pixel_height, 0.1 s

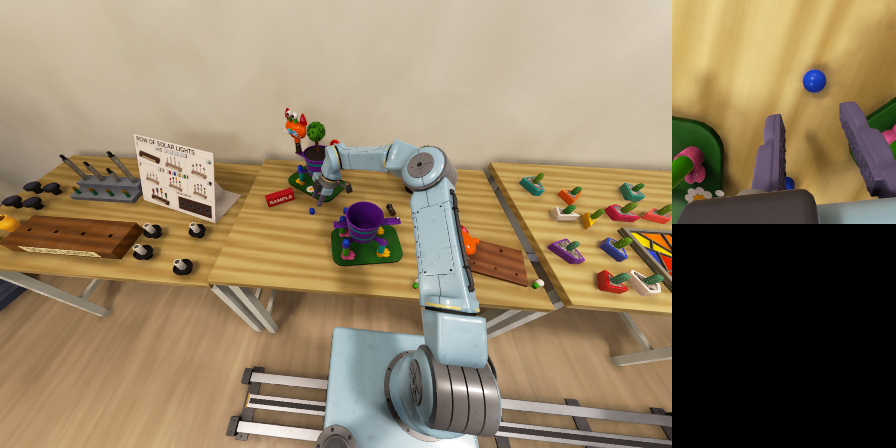R -64 613 603, -36 92 -16, -41 -1 91, 39. Base. Camera 693, 0 78 63, 100 0 0

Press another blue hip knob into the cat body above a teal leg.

R318203064499499500500 B500500500
